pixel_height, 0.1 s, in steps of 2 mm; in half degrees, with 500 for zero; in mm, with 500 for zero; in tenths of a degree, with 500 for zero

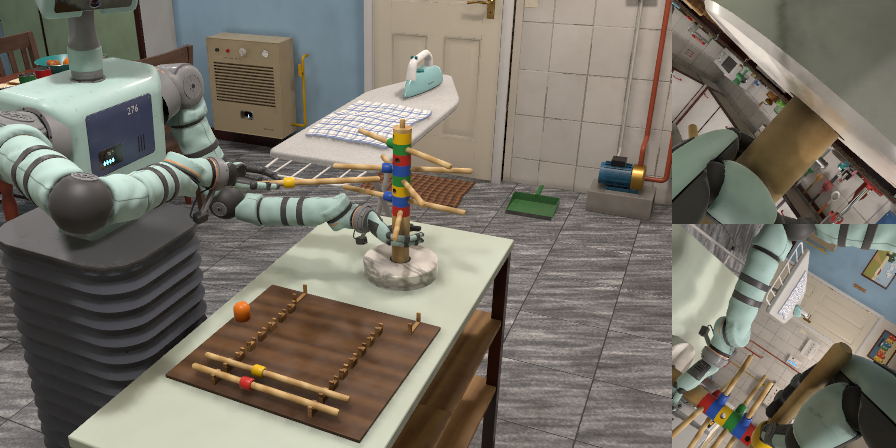R -137 560 1385, 95 30 4, -4 0 100, 6, tips 13 30 104, 18 47 105, 4 50 105. L 166 739 1515, 100 0 0, 0 0 100, 36, tips 13 -15 104, 18 -63 105, 4 -63 105. Base. Camera 1657, -1 42 91, 100 2 0

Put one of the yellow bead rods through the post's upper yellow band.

R274162563501488500494t500504499i499498500m500499500 L416233459500500500501t500500500i500500500m500500500
